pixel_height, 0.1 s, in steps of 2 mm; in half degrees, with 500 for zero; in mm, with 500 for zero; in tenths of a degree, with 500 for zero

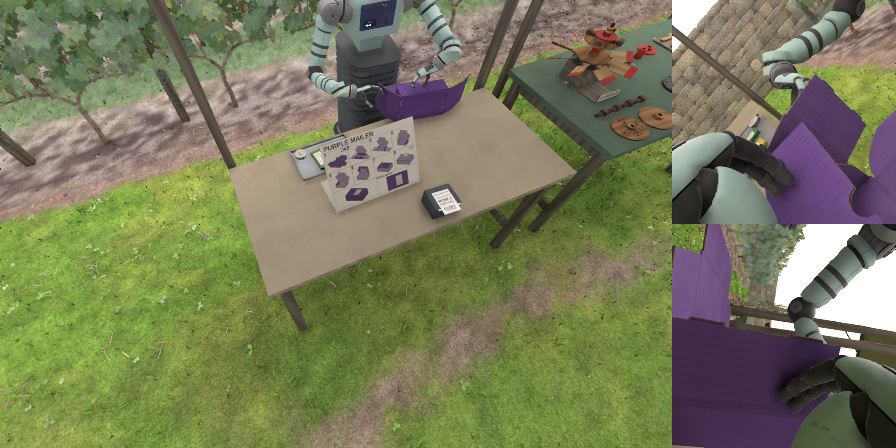R 173 1074 1405, 74 49 -45, 65 -41 64, 64, tips 13 1 105, 17 78 106, 3 78 105. L 378 1002 1411, -12 99 -4, 96 12 25, 44, tips 15 -11 105, 18 -67 106, 3 -67 105. Base. Camera 1964, -3 85 53, 100 3 0

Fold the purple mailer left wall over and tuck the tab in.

R381097444499497498501t500500500i500500500m500500500 L418087476499500502501t495500500i500500500m500500501
